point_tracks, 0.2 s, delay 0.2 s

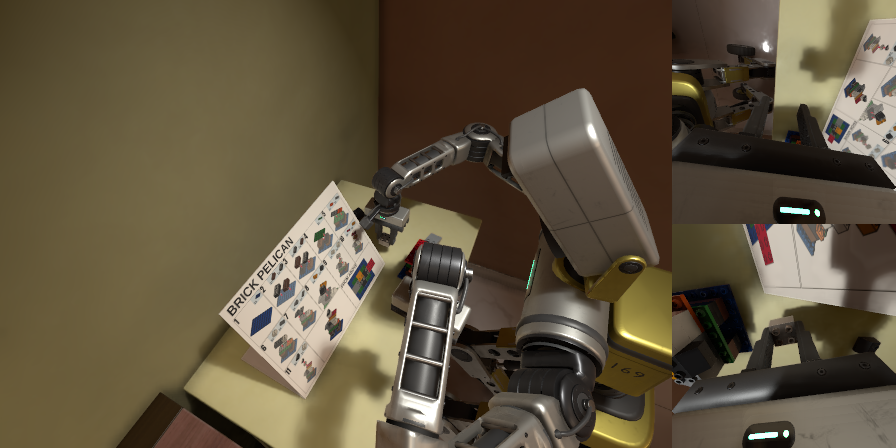R 144 39 1022, 8 67 74, -86 -33 40, 30. L 155 199 632, 8 67 73, -81 -38 44, 39. Base. Camera 851, -8 -67 -73
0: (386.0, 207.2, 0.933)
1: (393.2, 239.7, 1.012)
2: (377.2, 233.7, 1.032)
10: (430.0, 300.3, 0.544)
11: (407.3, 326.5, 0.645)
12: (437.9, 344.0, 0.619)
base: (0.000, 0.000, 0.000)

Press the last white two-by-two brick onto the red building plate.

0: (392.7, 184.4, 0.854)
1: (394.5, 219.9, 0.938)
2: (387.6, 217.1, 0.947)
10: (430.1, 300.3, 0.544)
11: (407.3, 326.5, 0.645)
12: (438.0, 344.0, 0.619)
